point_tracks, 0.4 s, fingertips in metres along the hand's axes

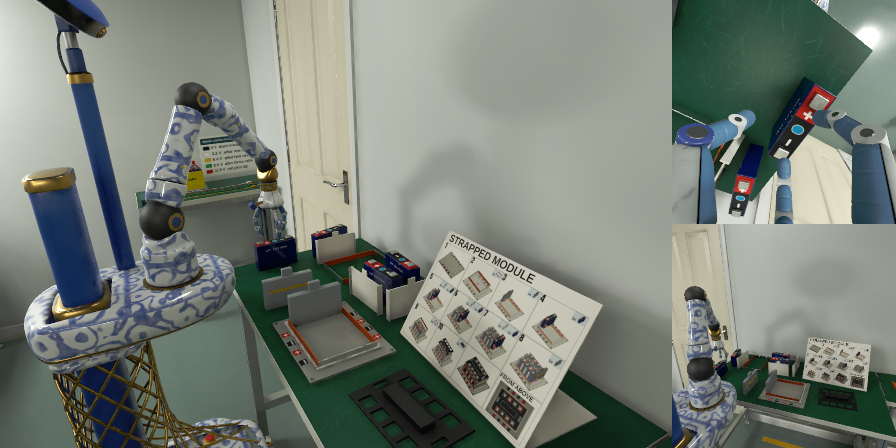R -220 23 1505, 6 95 32, -45 -26 86, 74, tips 0 -45 147, 39 22 147, -39 22 147. Base. Camera 665, -6 -94 -34
0: (269.3, 196.7, 1.467)
1: (277.3, 233.1, 1.465)
2: (268.8, 225.9, 1.545)
3 thumb: (0.000, -0.045, 0.147)
4 index: (0.039, 0.022, 0.147)
5 middle: (-0.039, 0.022, 0.147)
base: (0.000, 0.000, 0.000)

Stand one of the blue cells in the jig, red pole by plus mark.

0: (268.6, 199.0, 1.509)
1: (276.5, 234.4, 1.508)
2: (268.1, 227.1, 1.589)
4 index: (0.039, 0.022, 0.146)
